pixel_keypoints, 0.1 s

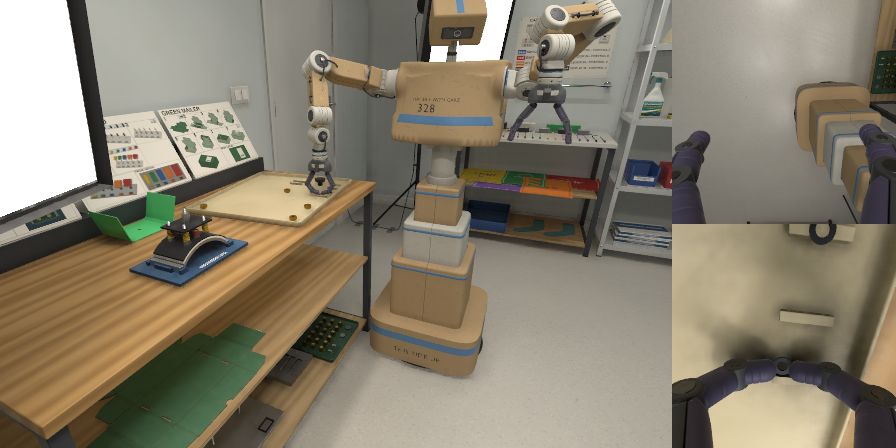R -61 -117 1544, 2 92 38, 96 9 -26, 9, tips 0 -14 130, 0 12 130. L 583 -248 1107, 2 92 38, -90 -15 41, 126, tips 0 75 146, 0 -74 147. Base. Camera 485, -2 -93 -38

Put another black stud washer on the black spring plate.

R483406496481450495486450497t500502498i500496498 L709304500 B500500500
